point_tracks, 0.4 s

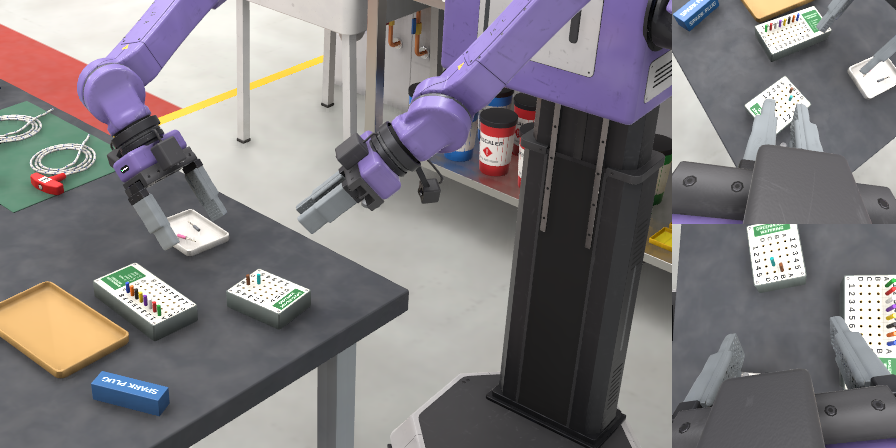R -194 0 1514, 51 86 7, -59 41 -70, 86. L -32 -11 1423, -77 59 26, -10 -51 86, 18. Camera 1702, 1 -86 -51
0: (144.7, 146.8, 1.506)
1: (217.0, 207.7, 1.551)
2: (164.2, 239.4, 1.477)
10: (383.3, 157.4, 1.392)
11: (308.4, 206.7, 1.439)
12: (310.8, 221.6, 1.407)

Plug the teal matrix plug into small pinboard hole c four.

0: (132.3, 138.2, 1.515)
1: (204.7, 198.8, 1.560)
2: (151.7, 230.2, 1.486)
10: (383.1, 157.7, 1.392)
11: (308.2, 207.1, 1.439)
12: (310.7, 222.0, 1.407)
